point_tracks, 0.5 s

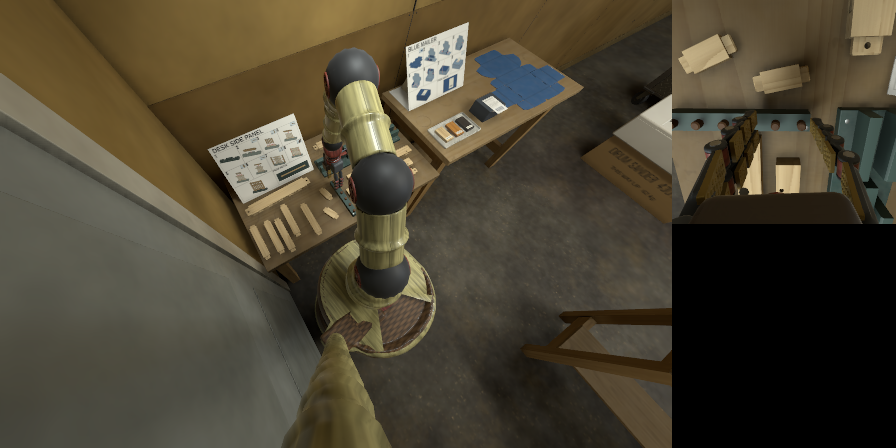R -11 -218 1122, 1 38 92, -56 -76 32, 65. Base. Camera 1041, 0 -39 -92
0: (332.3, 164.5, 1.012)
1: (337.5, 185.5, 1.109)
2: (328.0, 173.5, 1.136)
base: (0.000, 0.000, 0.000)

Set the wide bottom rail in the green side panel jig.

0: (299.5, 169.1, 1.002)
1: (307.3, 189.9, 1.099)
2: (298.6, 177.6, 1.126)
